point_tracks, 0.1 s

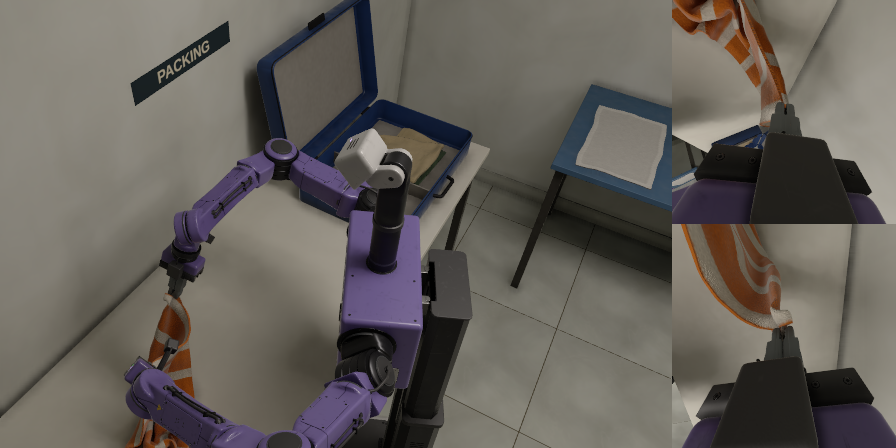R -404 168 1546, -32 78 54, -90 -43 8, 6. L -421 329 1380, -31 1 95, -73 -64 -24, 2. Base. Camera 1535, 5 -71 -70
0: (183.4, 254.1, 1.481)
1: (179.0, 292.1, 1.545)
2: (170.1, 287.7, 1.547)
10: (149.0, 381.9, 1.266)
11: (143.7, 366.4, 1.377)
12: (151.4, 372.1, 1.382)
base: (0.000, 0.000, 0.000)

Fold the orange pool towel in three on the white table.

0: (184.4, 236.5, 1.458)
1: (177.9, 275.8, 1.520)
2: (169.0, 271.7, 1.520)
10: (146.3, 365.9, 1.237)
11: (141.3, 352.2, 1.349)
12: (149.0, 357.2, 1.354)
